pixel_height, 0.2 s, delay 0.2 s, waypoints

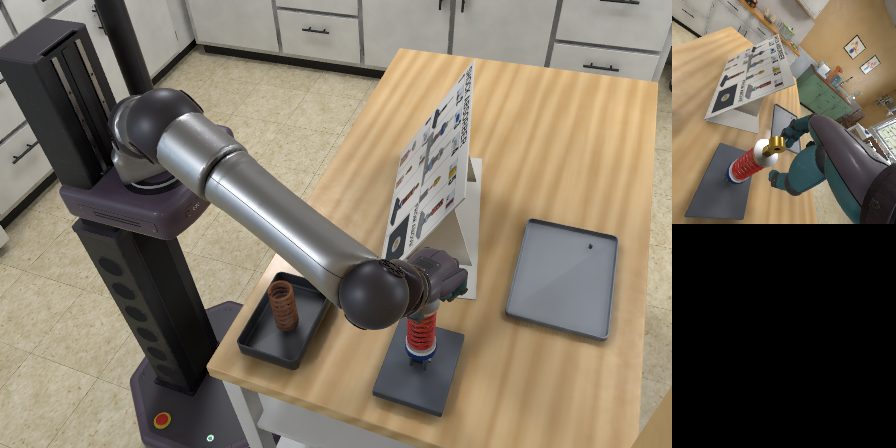R 83 706 526, 14 98 13, 56 -18 80, 44, tips 15 18 124, 24 76 125, 7 77 126, -10 40 66, -21 39 60. Base. Camera 930, -5 71 70, 100 7 0

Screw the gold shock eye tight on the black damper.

R431292227486471493499t500500500i500499500m500499499r500500498l499500499 B500499500
